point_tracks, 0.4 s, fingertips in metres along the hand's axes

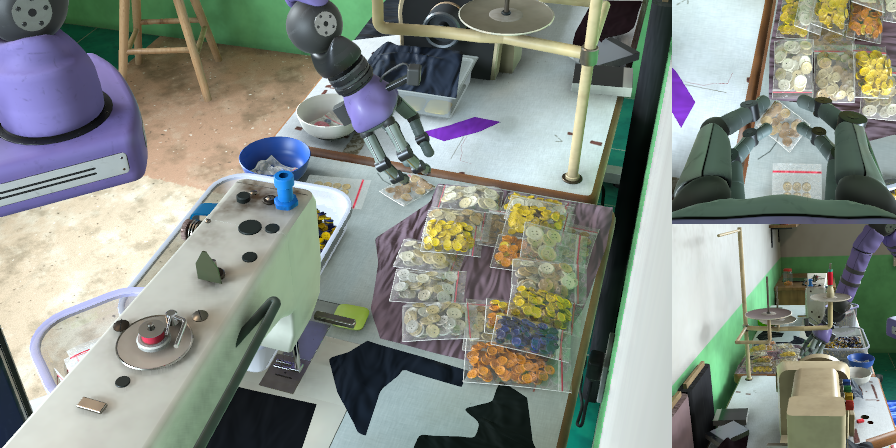R 115 -90 1300, 57 71 41, -19 60 -78, 29, tips 18 -23 147, 18 23 147, -18 23 146, -18 -23 146. Camera 1532, -5 -80 -60
0: (367.6, 98.7, 1.251)
1: (415.4, 152.5, 1.319)
2: (411.3, 171.0, 1.281)
3 thumb: (0.018, -0.023, 0.147)
4 index: (0.018, 0.023, 0.147)
5 middle: (-0.018, 0.023, 0.146)
6 ring: (-0.018, -0.023, 0.146)

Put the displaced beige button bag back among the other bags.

0: (366.8, 114.7, 1.266)
1: (414.0, 167.0, 1.335)
2: (410.1, 185.6, 1.297)
3 thumb: (0.018, -0.022, 0.147)
4 index: (0.018, 0.022, 0.147)
